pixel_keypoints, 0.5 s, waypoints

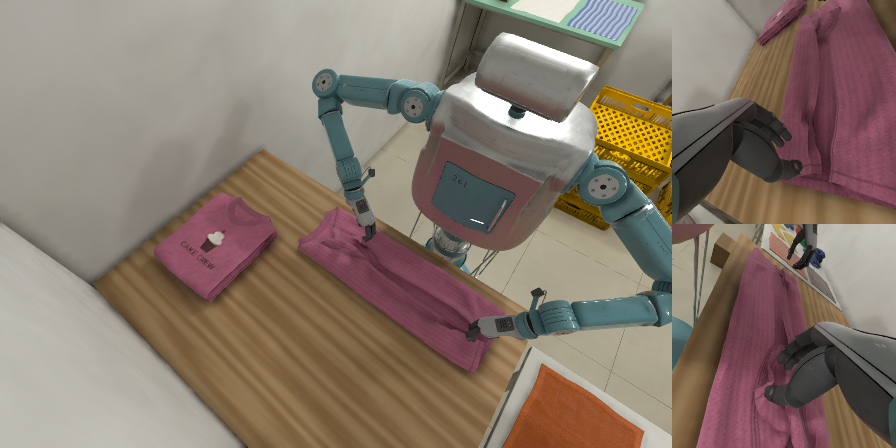R 94 19 1170, 0 55 83, 40 76 -51, 37, tips 15 21 124, 21 73 125, 4 73 126. L 408 311 977, 0 57 82, 100 3 -3, 32, tips 15 -23 124, 21 -70 125, 4 -70 125. Base. Camera 1864, 0 -56 -83

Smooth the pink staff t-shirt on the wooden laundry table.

R529480502521500503531523500t500497500i500502500m500503500 L660644505654662510635670500t500501500i500499500m500499500 B500500500
